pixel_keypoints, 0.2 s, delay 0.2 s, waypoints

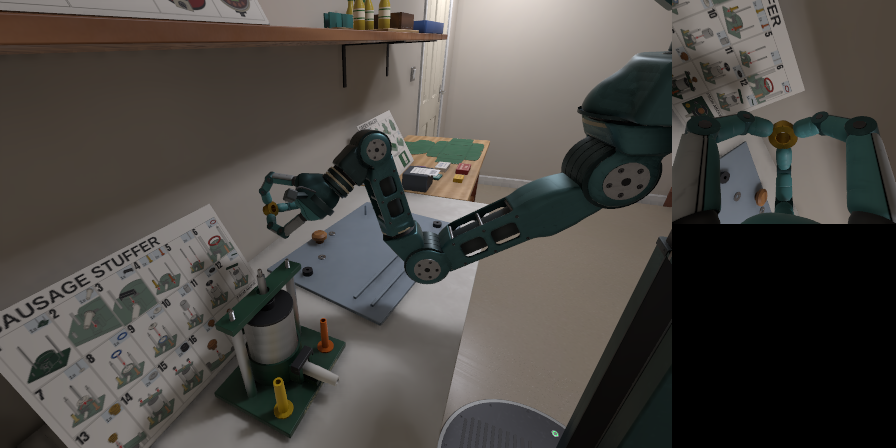R -139 -30 675, -87 21 45, 3 -89 46, 26, tips 0 -23 135, 18 10 136, -19 11 135. Base. Camera 1414, -5 -88 -47

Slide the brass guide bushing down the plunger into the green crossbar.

R474452458425493467428474464t500504498i495495497m506495497 B500500500
